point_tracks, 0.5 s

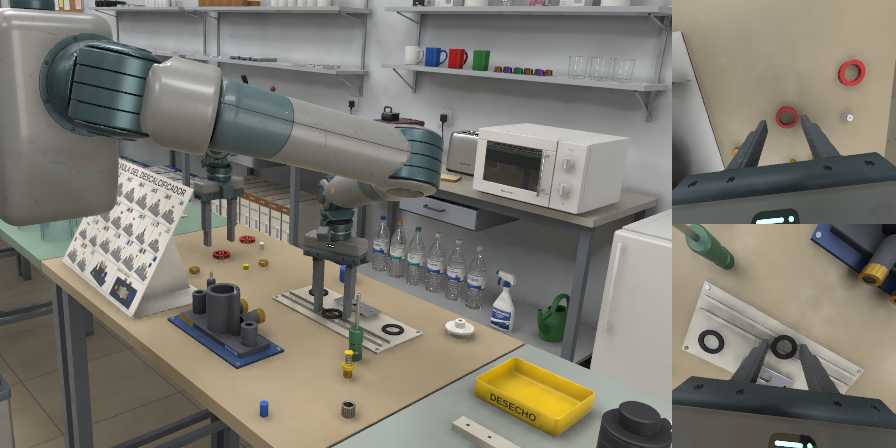R -7 185 1365, -5 96 28, -90 -16 41, 58. L -317 41 1712, -5 96 28, 73 -16 66, 62. Base. Camera 590, 5 -96 -28
0: (334.1, 256.0, 1.332)
1: (347.8, 312.4, 1.349)
2: (315.7, 304.5, 1.381)
10: (218.2, 195.1, 1.678)
11: (231.1, 235.4, 1.739)
12: (205.2, 240.7, 1.684)
base: (0.000, 0.000, 0.000)

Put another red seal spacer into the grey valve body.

0: (334.1, 255.9, 1.332)
1: (339.7, 310.3, 1.357)
2: (323.4, 306.4, 1.373)
10: (218.2, 195.1, 1.678)
11: (231.1, 235.4, 1.739)
12: (205.1, 240.7, 1.684)
